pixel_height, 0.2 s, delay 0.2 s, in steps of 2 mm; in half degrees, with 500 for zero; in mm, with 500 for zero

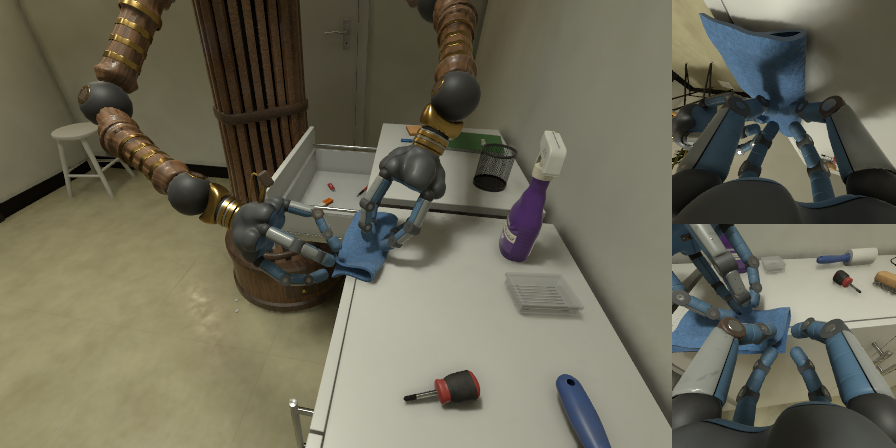R -21 400 442, 90 31 -31, -44 67 -60, 36, tips 0 -28 179, 27 0 179, 0 28 179, -28 0 179. L 81 388 493, -45 83 -34, 78 55 31, 28, tips 0 24 179, 24 0 179, 0 -24 179, -24 0 179. Camera 1223, 0 59 81, 100 1 0

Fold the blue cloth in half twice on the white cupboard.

R320265407500500500499t500500500i500500500m500500500r500500500 L378235417500500500503t500503502i501500501m500500500r500500500
